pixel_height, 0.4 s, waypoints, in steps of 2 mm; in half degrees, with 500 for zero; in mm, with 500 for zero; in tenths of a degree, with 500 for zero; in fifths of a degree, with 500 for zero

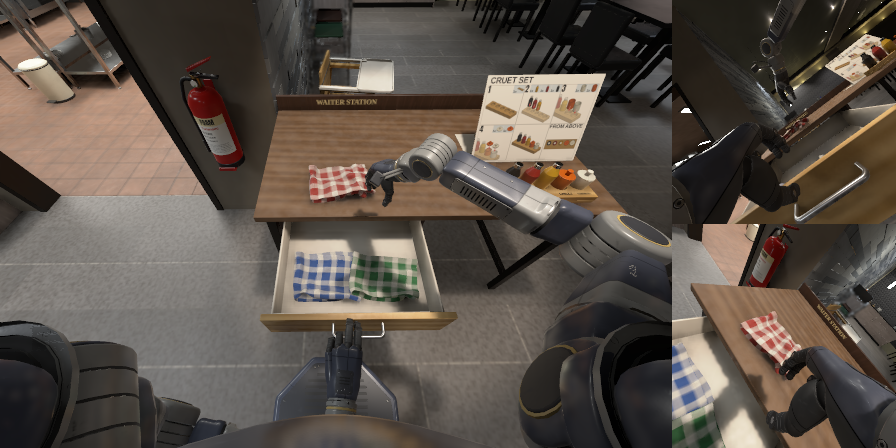R 120 509 467, 0 100 0, -44 0 90, 54, tips 15 12 124, 24 81 125, 6 82 125, -10 40 66, -21 39 60. L 38 638 118, 6 68 73, -7 73 -68, 45, tips 15 -17 124, 24 -77 125, 6 -77 125, -10 -40 66, -21 -39 59. Base. Head 0 54. Camera 1452, 0 81 58, 100 0 0

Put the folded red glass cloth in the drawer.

R374189468499497500501t500500500i500500500m500500500r500500500l500500500 L342315432474513503500t500500500i500500500m500500500r500500500l500500500 B500500500
